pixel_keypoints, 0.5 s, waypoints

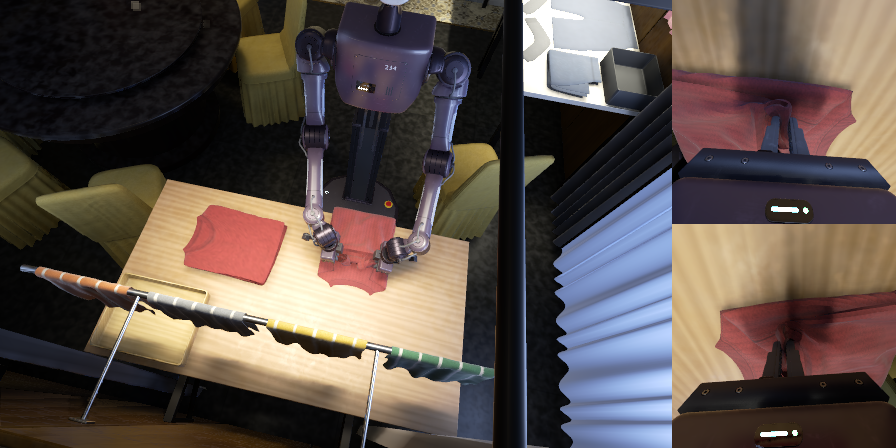R -3 125 1530, 17 42 89, 21 -90 39, 7. L 161 156 1523, -23 34 91, -21 90 -39, 12. Base. Camera 2265, 4 -45 -89

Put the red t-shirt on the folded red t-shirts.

R493533499497560495499543501 L551550499539572496541555500
